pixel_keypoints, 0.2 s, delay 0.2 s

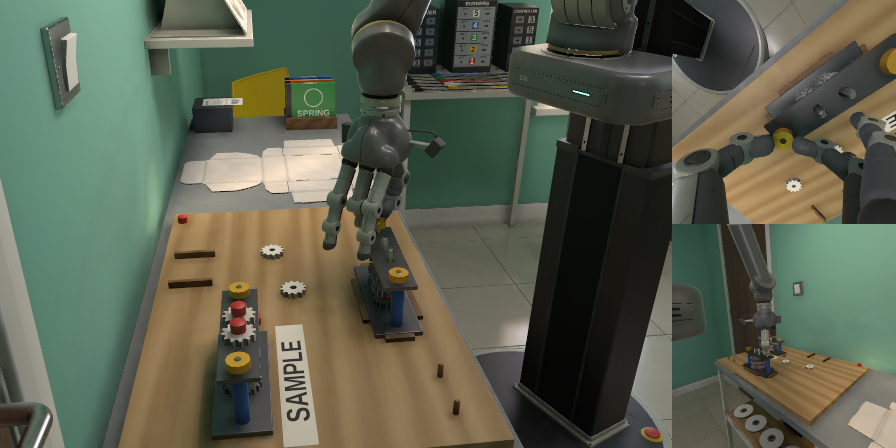R 67 -6 1025, 0 90 43, -54 36 -76, 20, tips 0 -23 158, 30 94 176, 0 20 160, -30 94 176. Base. Camera 555, 0 -90 -43

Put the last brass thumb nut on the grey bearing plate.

R543391503546493496536500509t500508496i500500500m500488494r500500500 B500500500
